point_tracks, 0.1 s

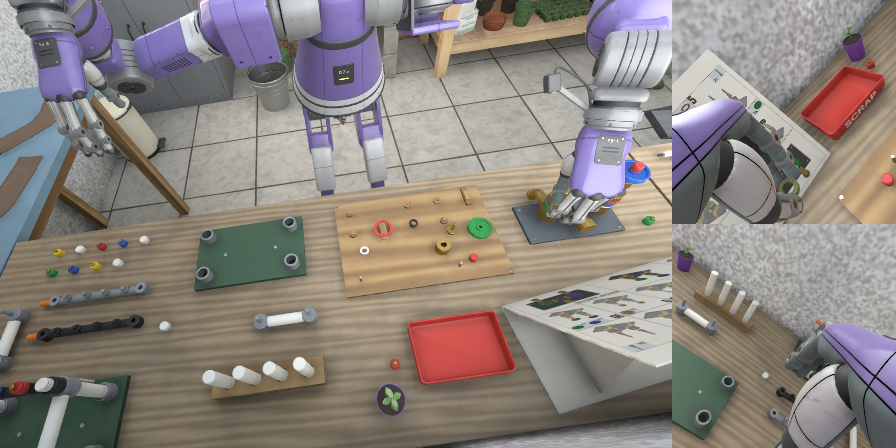R -391 -175 559, 10 52 85, 14 84 -53, 96, tips 15 -12 123, 21 106 124, 4 106 125, -13 107 122. L 375 -30 543, 9 52 85, 20 -85 49, 13, tips 15 -32 124, 24 -59 126, 6 -60 126, -10 -41 60. Base. Camera 663, -9 -52 -85
0: (52.6, 56.3, 0.457)
1: (117.9, 101.3, 0.590)
2: (102.4, 146.2, 0.528)
3: (0.015, -0.012, 0.123)
4: (0.021, 0.106, 0.124)
5: (0.004, 0.106, 0.125)
6: (-0.013, 0.107, 0.122)
10: (600.0, 155.7, 0.441)
11: (555.5, 197.3, 0.551)
12: (558.3, 213.2, 0.534)
13: (0.015, -0.032, 0.124)
14: (0.024, -0.059, 0.126)
15: (0.006, -0.060, 0.126)
16: (-0.010, -0.041, 0.060)
base: (0.000, 0.000, 0.000)

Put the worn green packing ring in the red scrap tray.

0: (52.5, 56.4, 0.457)
1: (117.9, 101.4, 0.590)
2: (102.4, 146.3, 0.528)
10: (572.5, 190.5, 0.442)
11: (534.5, 228.7, 0.549)
12: (534.8, 238.7, 0.539)
13: (0.016, -0.039, 0.123)
14: (0.023, -0.055, 0.125)
15: (0.006, -0.057, 0.124)
16: (-0.010, -0.041, 0.059)
